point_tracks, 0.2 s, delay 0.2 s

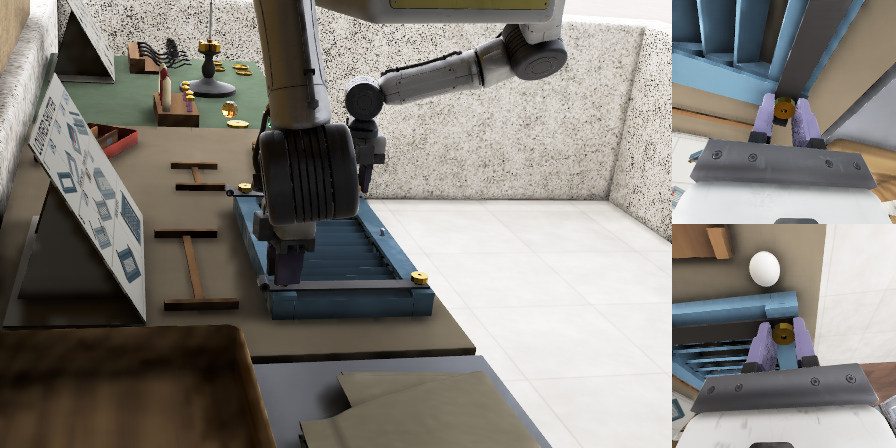R 36 -77 1746, -9 93 36, 95 -3 32, 25. L -78 70 1323, -10 93 36, 38 37 -85, 25. Base. Camera 1412, 9 -93 -36
0: (359.8, 124.2, 1.703)
1: (342.7, 183.8, 1.739)
2: (364.1, 183.5, 1.753)
10: (288.8, 194.4, 1.280)
11: (287.7, 276.8, 1.304)
12: (277.6, 264.4, 1.342)
base: (0.000, 0.000, 0.000)

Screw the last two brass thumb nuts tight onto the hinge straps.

0: (359.8, 124.2, 1.703)
1: (343.2, 182.7, 1.745)
2: (363.8, 184.6, 1.747)
10: (288.8, 193.8, 1.279)
11: (283.1, 275.7, 1.304)
12: (282.2, 264.3, 1.341)
